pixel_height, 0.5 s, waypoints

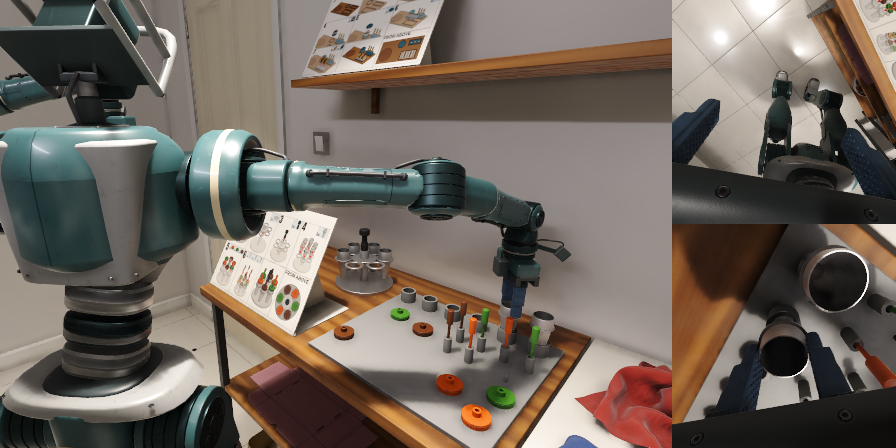R 387 414 758, 0 100 0, -2 0 -100, 39. L -529 122 908, 0 100 0, 100 0 -8, 110. Base. Camera 511, 0 28 96, 100 1 0

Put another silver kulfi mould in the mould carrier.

R501284141500498501490
